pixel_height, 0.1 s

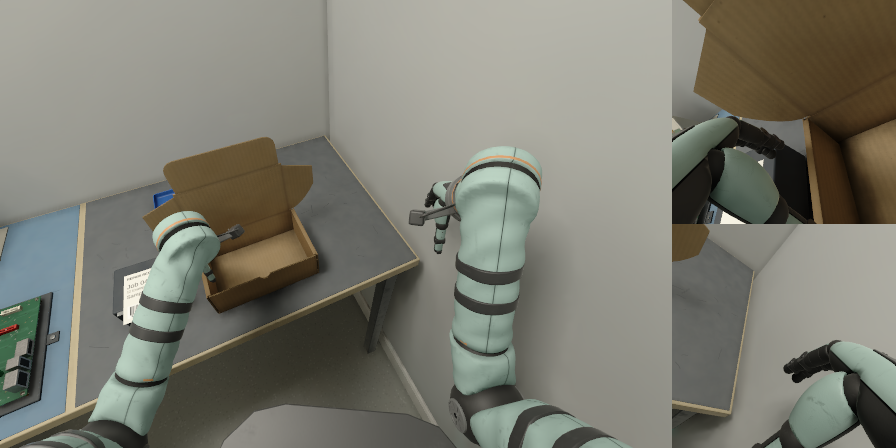R 168 410 334, 0 100 0, 7 0 100, 81, tips 13 -10 103, 18 89 104, 3 90 105. L -290 543 336, -1 100 0, 79 0 -62, 81, tips 13 10 103, 18 -89 104, 3 -90 105. Base. Camera 656, 0 77 63, 100 0 0

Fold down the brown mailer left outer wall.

R434223246500500500500 L197267101 B500500500
